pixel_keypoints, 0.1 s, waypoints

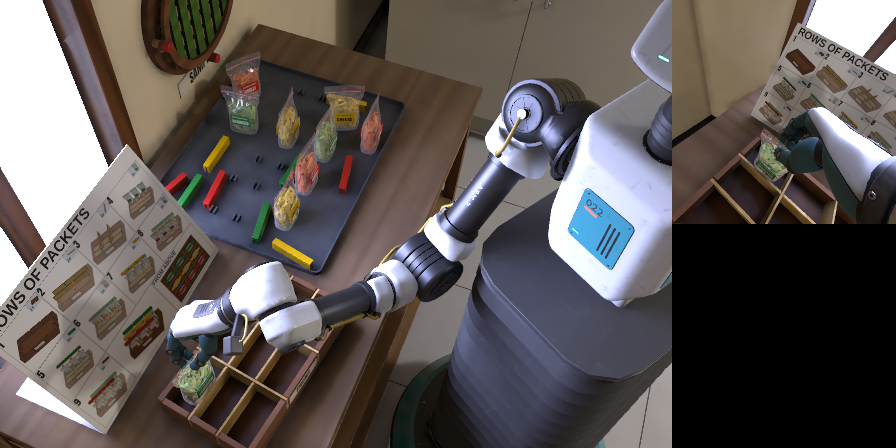R -239 231 1193, -16 76 63, -97 -24 5, 0, tips 18 43 123, 21 61 123, 4 55 120, -10 40 67, -22 39 60. Base. Camera 2044, 0 -58 -82

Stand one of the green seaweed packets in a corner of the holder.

R359631500370710500344699501t498483501i501512501m500514503r500499500l501500499 B500500500
